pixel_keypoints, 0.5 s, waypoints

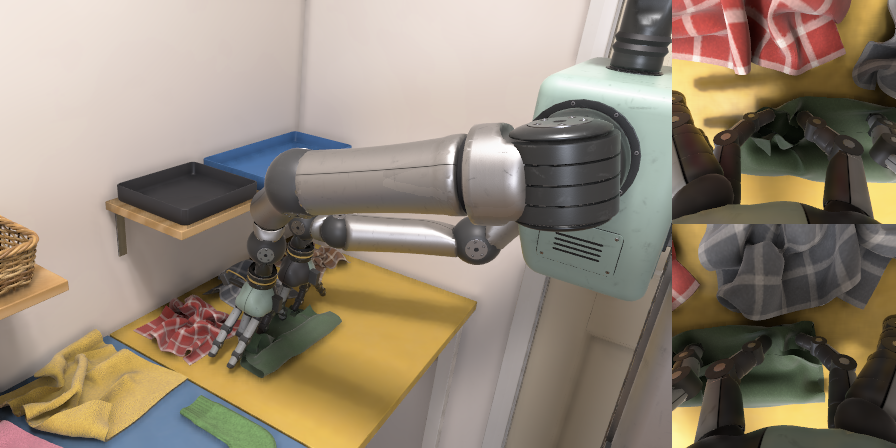R -108 199 1330, -18 87 45, 54 -30 79, 27, tips 0 -24 145, 23 102 129, 0 21 147, -23 102 129. L -177 243 1219, -18 86 47, 51 -33 79, 25, tips 0 24 145, 23 -102 129, 0 -18 147, -23 -100 132. Base. Camera 1549, 8 -91 -41

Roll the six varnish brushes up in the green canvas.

R461562500449632504458622497t500504499i500500500m500491500r500500500 L423602500421664497411676502t500499500i500500500m500509500r500497497 B500500500
